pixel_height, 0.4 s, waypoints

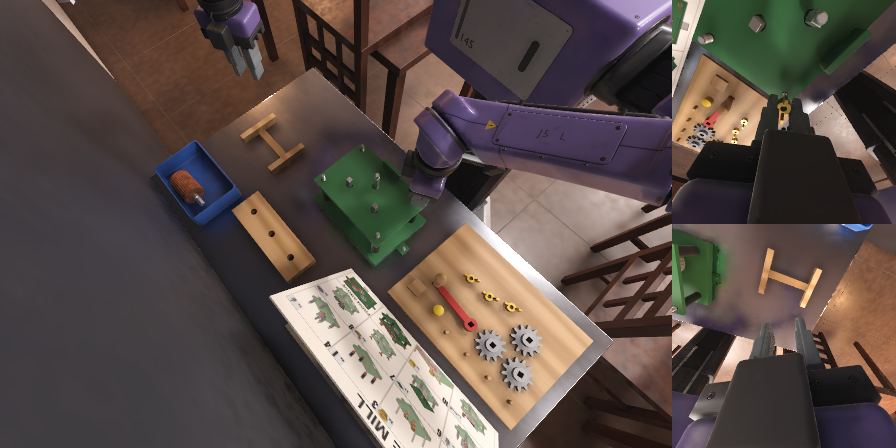R -201 474 505, 0 100 -1, -94 1 35, 28. L 127 575 270, 0 100 0, 35 0 94, 17. Base. Camera 736, -6 93 35, 100 6 0

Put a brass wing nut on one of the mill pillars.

R247068261 L419195158500500500483 B500500500
